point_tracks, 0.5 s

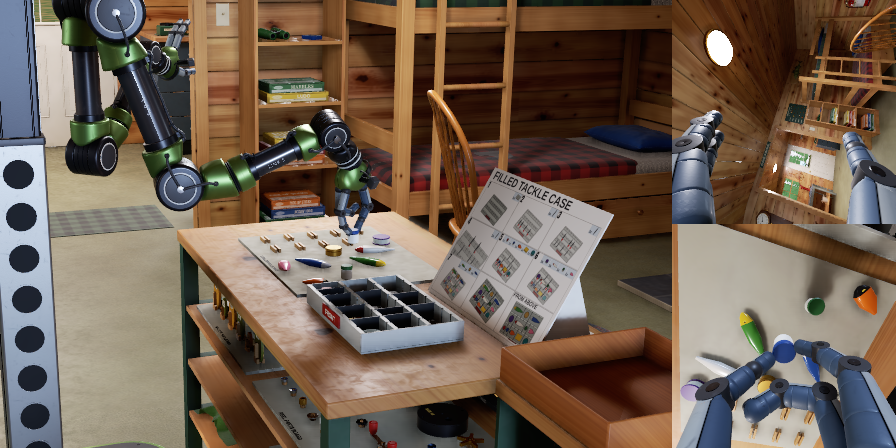R 35 5 2315, -2 97 24, -75 14 -65, 0, tips 0 -18 145, 12 19 147, -12 -22 97. L -425 -504 2932, 35 -51 78, 9 85 51, 126, tips 0 75 145, 12 -74 147, -12 -74 147. Base. Camera 718, 1 -97 -26
0: (352.1, 173.1, 2.286)
1: (354.0, 224.7, 2.321)
2: (347.5, 226.0, 2.308)
3: (0.000, -0.018, 0.145)
4: (0.012, 0.019, 0.147)
5: (-0.012, -0.022, 0.097)
10: (166.3, 63.0, 2.838)
11: (190.7, 70.4, 2.969)
12: (182.1, 22.3, 2.894)
13: (0.000, 0.075, 0.145)
14: (0.012, -0.074, 0.147)
15: (-0.012, -0.074, 0.147)
base: (0.000, 0.000, 0.000)

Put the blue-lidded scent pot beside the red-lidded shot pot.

0: (340.3, 195.4, 2.123)
1: (342.5, 250.9, 2.156)
2: (334.3, 251.9, 2.146)
3: (0.000, -0.015, 0.144)
4: (0.012, 0.014, 0.146)
10: (166.3, 63.0, 2.838)
11: (190.6, 70.4, 2.970)
12: (182.1, 22.3, 2.894)
